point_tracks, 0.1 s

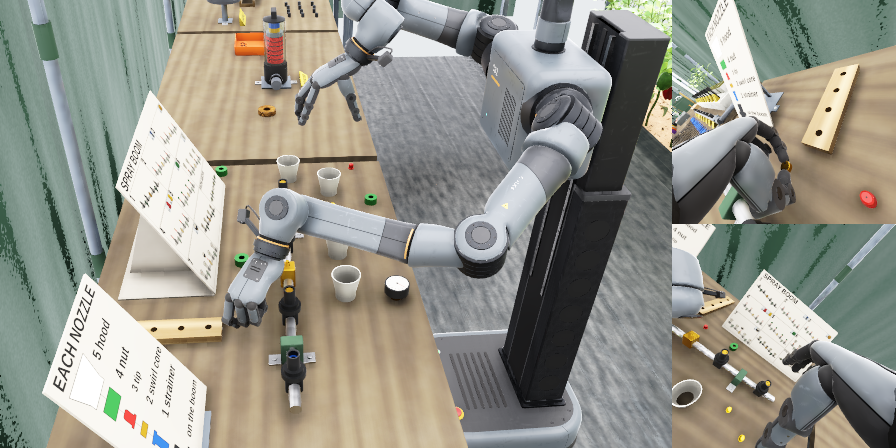R -14 -230 1368, -2 82 57, -100 4 -9, 96, tips 17 -13 122, 29 106 123, 6 107 125, -18 107 121. L -162 179 1179, -2 82 57, 49 -49 72, 2, tips 17 -31 107, 25 -57 109, 6 -44 66, -13 -41 59. Base. Camera 1716, 2 -82 -57
0: (329.3, 61.4, 1.299)
1: (355.3, 114.9, 1.373)
2: (301.3, 116.2, 1.363)
3: (0.017, -0.013, 0.122)
4: (0.029, 0.106, 0.123)
5: (0.006, 0.107, 0.125)
6: (-0.018, 0.107, 0.121)
10: (242.8, 269.7, 1.110)
11: (250.6, 316.7, 1.187)
12: (243.4, 324.1, 1.171)
13: (0.017, -0.031, 0.107)
14: (0.025, -0.057, 0.109)
15: (0.006, -0.044, 0.066)
16: (-0.013, -0.041, 0.059)
base: (0.000, 0.000, 0.000)

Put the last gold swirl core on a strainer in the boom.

0: (329.6, 61.3, 1.299)
1: (355.6, 114.8, 1.373)
2: (301.6, 116.0, 1.363)
10: (249.8, 260.5, 1.068)
11: (257.2, 310.4, 1.144)
12: (250.3, 316.9, 1.130)
13: (0.018, -0.035, 0.106)
14: (0.025, -0.053, 0.108)
15: (0.006, -0.044, 0.067)
